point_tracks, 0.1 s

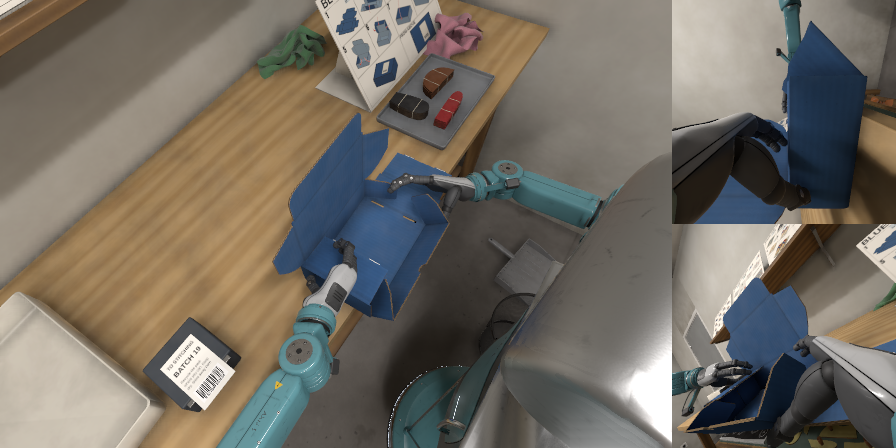R 182 -18 832, -60 76 -25, -80 -60 9, 96, tips -2 -3 123, 21 129 107, 2 132 107. L -19 80 765, -28 -32 90, -70 72 4, 68, tips 15 -5 125, 21 -88 125, 4 -88 125. Base. Camera 1628, -8 -49 -87
0: (450.0, 173.6, 0.862)
1: (442.7, 231.1, 0.827)
2: (398.2, 198.6, 0.837)
3: (-0.002, -0.003, 0.123)
4: (0.021, 0.129, 0.107)
5: (0.002, 0.132, 0.107)
10: (344.1, 293.6, 0.657)
11: (310.0, 279.7, 0.767)
12: (341.1, 247.8, 0.764)
13: (0.015, -0.005, 0.125)
14: (0.021, -0.088, 0.125)
15: (0.004, -0.088, 0.125)
base: (0.000, 0.000, 0.000)

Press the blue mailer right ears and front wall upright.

0: (449.8, 172.8, 0.860)
1: (442.0, 230.6, 0.827)
2: (397.6, 198.1, 0.838)
3: (0.000, -0.003, 0.123)
4: (0.021, 0.130, 0.107)
5: (-0.001, 0.131, 0.107)
10: (344.0, 293.4, 0.658)
11: (309.9, 279.5, 0.768)
12: (340.9, 247.9, 0.765)
13: (0.015, -0.006, 0.125)
14: (0.022, -0.087, 0.125)
